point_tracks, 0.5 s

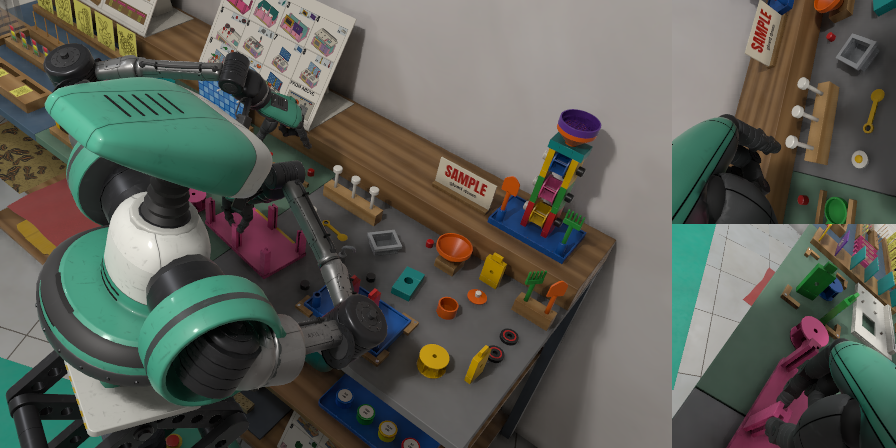R -210 4 1453, -12 73 67, -76 -50 42, 1, tips 16 40 124, 15 66 125, 6 45 62, -10 43 56, -22 41 51. L -115 -177 1484, -11 52 85, -99 -2 -12, 69, tips 15 12 123, 16 -103 125, 6 -43 77, -10 -40 66, -22 -39 60. Base. Camera 1079, 10 -73 -67
0: (238.5, 181.6, 1.373)
1: (240.8, 227.3, 1.449)
2: (234.0, 222.4, 1.457)
3: (0.016, 0.040, 0.124)
4: (0.015, 0.066, 0.125)
5: (0.006, 0.045, 0.062)
6: (-0.010, 0.043, 0.056)
7: (-0.022, 0.041, 0.051)
10: (285.2, 105.9, 1.382)
11: (262.1, 141.8, 1.478)
12: (302.8, 143.0, 1.489)
13: (0.015, 0.012, 0.123)
14: (0.016, -0.103, 0.125)
15: (0.006, -0.043, 0.077)
16: (-0.010, -0.040, 0.066)
17: (-0.022, -0.039, 0.060)
base: (0.000, 0.000, 0.000)

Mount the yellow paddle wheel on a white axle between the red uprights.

0: (238.5, 181.5, 1.373)
1: (241.3, 227.5, 1.448)
2: (233.6, 222.0, 1.458)
3: (0.016, 0.037, 0.124)
4: (0.015, 0.068, 0.125)
5: (0.006, 0.045, 0.063)
6: (-0.010, 0.043, 0.055)
7: (-0.021, 0.041, 0.051)
10: (285.2, 105.8, 1.382)
11: (267.4, 141.8, 1.480)
12: (297.7, 142.7, 1.488)
13: (0.015, -0.003, 0.125)
14: (0.015, -0.085, 0.126)
15: (0.006, -0.043, 0.074)
17: (-0.021, -0.039, 0.060)
